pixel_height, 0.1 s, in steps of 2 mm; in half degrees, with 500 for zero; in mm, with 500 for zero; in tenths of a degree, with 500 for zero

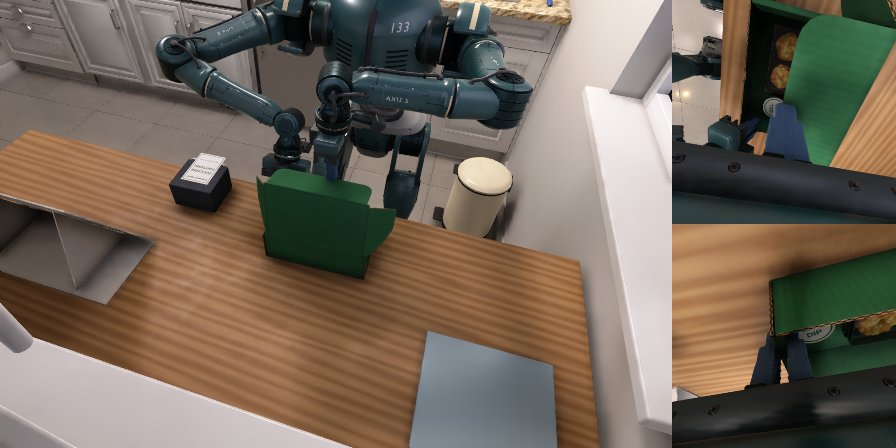R -113 758 734, -10 93 -36, 96 0 -27, 9. L 8 587 658, 0 100 -1, -28 -1 -96, 0. Base. Camera 1621, 2 75 66, 100 -3 0

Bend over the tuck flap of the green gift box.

R283203431500500500491 L329170529500500500500 B500500500
